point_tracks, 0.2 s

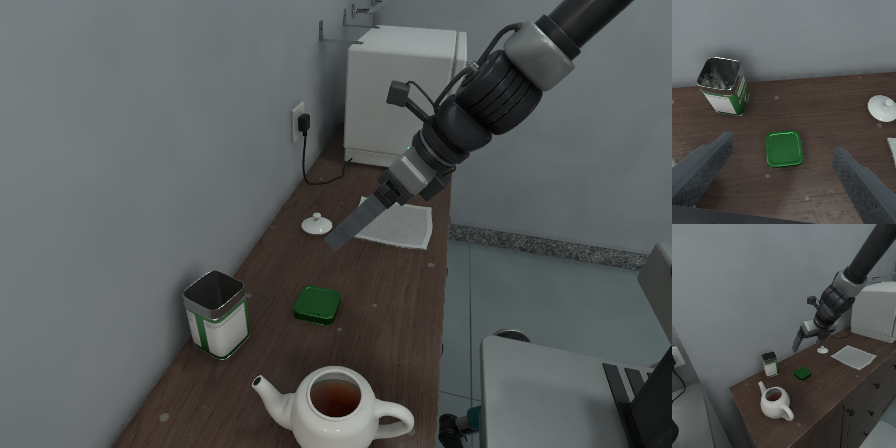R 27 -2 645, -58 53 62, 45 -42 79, 112. Camera 562, 3 -83 -55
0: (405.2, 174.3, 0.571)
1: (332.7, 241.1, 0.593)
2: (368.9, 204.9, 0.697)

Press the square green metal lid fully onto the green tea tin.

0: (382.8, 196.2, 0.607)
1: (325.1, 267.9, 0.627)
2: (354.6, 225.4, 0.732)
